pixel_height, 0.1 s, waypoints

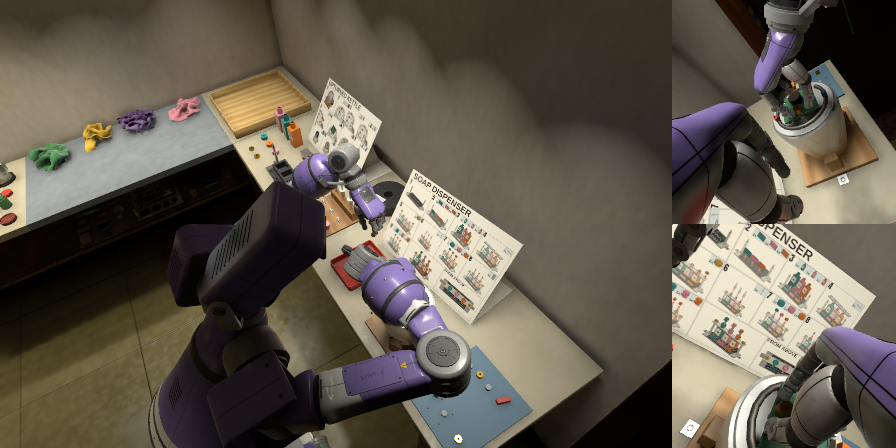R 63 953 627, 0 100 0, 87 0 49, 10, tips 16 30 124, 15 65 126, 6 45 63, -10 43 55. L -1 891 779, 0 100 0, -63 0 78, 10, tips 15 -29 124, 16 -65 125, 7 -43 74, -10 -41 65. Base. Camera 1151, -8 74 67, 99 11 0

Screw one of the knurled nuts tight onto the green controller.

R396287199500500500498t500500500i500497499m500500500r500500500 L368229261500500500499t500499500i500501500m499500500r500500500 B501500500
